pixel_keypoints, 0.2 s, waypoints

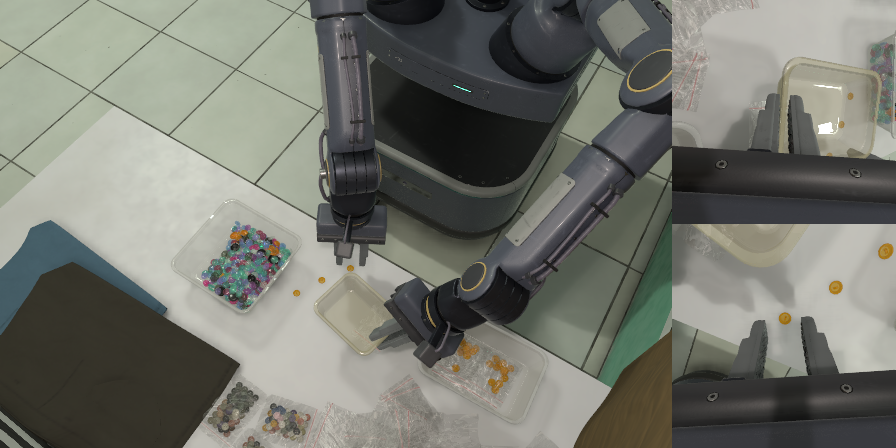R 26 59 1041, 1 61 79, -100 -4 4, 29. L 70 175 917, -59 40 70, -63 -77 -9, 7. Camera 968, -1 -51 -86

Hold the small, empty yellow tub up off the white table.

R515485500 L599634499540659500549676499
